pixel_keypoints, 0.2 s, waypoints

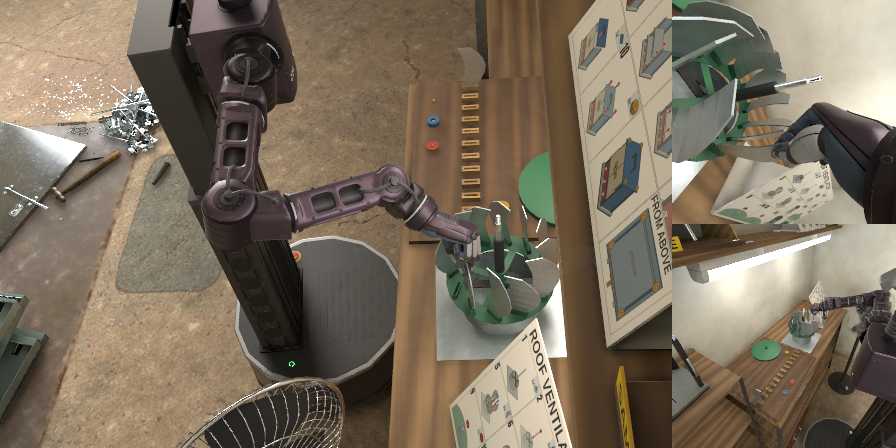R 225 77 1369, 25 92 30, 95 -18 -26, 0, tips 13 34 105, 15 44 106, 6 37 55, -9 35 49, -18 34 44. Base. Camera 1356, -18 -61 -77

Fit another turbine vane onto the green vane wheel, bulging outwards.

R616471505623570504637566503t503510496i500492497m500500500r500500500l500500500
